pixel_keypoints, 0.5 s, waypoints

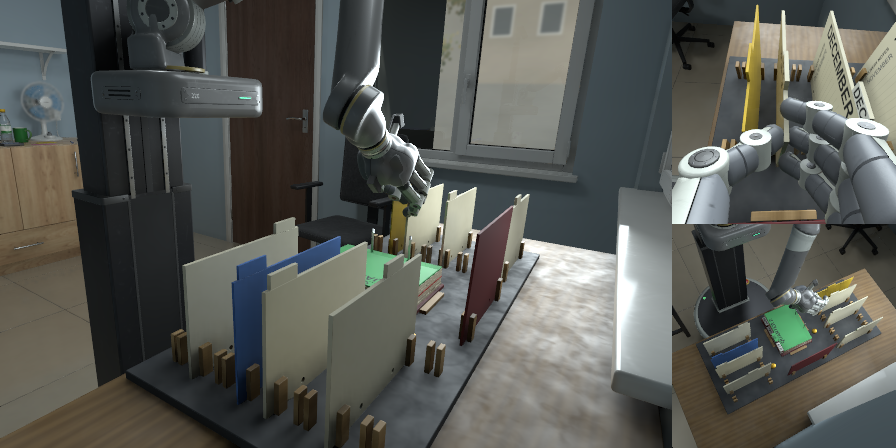R 152 -57 909, 45 47 76, 81 14 -57, 0, tips 0 -11 175, 30 5 176, 0 12 179, -30 6 177. Base. Camera 342, 4 -96 -27

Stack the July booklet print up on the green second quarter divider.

R546410483561459487573461483t500509496i500499500m500491496r500498499
